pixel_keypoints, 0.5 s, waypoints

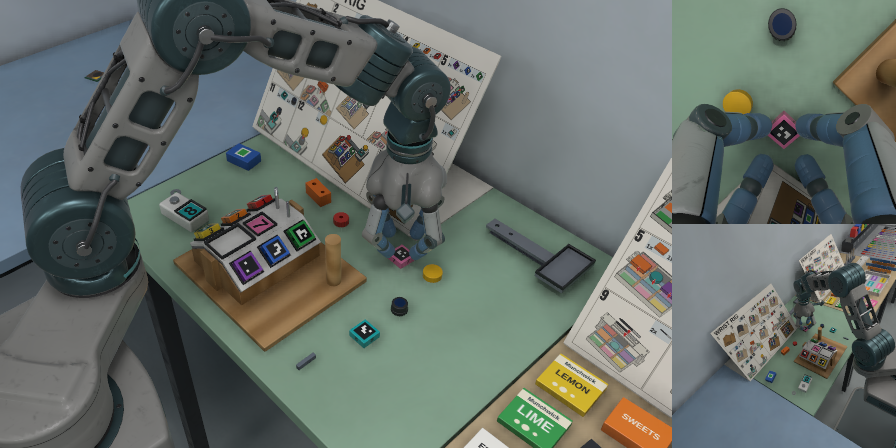R 98 21 1020, 1 74 68, -63 -52 58, 38, tips 0 -28 158, 28 0 158, 0 29 157, -28 0 158. Base. Camera 747, -1 -74 -67

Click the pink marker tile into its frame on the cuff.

R569441513579551511550517513t500500500i500500500m500500500r500500500 B500500500
